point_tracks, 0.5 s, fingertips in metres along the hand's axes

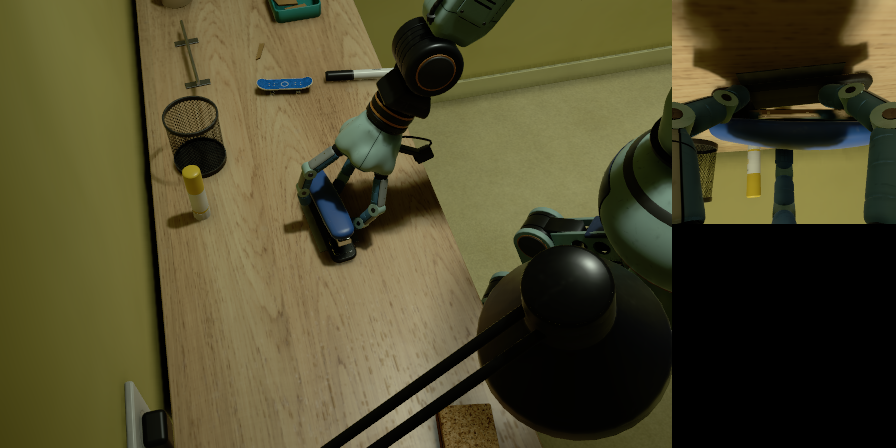R -5 -33 942, -46 68 57, -19 55 -81, 65, tips 0 -41 147, 36 20 147, -35 21 147. Camera 769, 0 -60 -80
0: (372.7, 136.9, 0.873)
1: (337.1, 185.1, 0.977)
2: (325.3, 216.3, 0.907)
3 thumb: (0.000, -0.041, 0.147)
4 index: (0.036, 0.020, 0.147)
5 middle: (-0.035, 0.021, 0.147)

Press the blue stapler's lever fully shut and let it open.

0: (378.6, 127.2, 0.862)
1: (341.8, 177.0, 0.965)
2: (330.4, 207.8, 0.897)
3 thumb: (0.000, -0.038, 0.147)
4 index: (0.034, 0.020, 0.146)
5 middle: (-0.033, 0.019, 0.147)
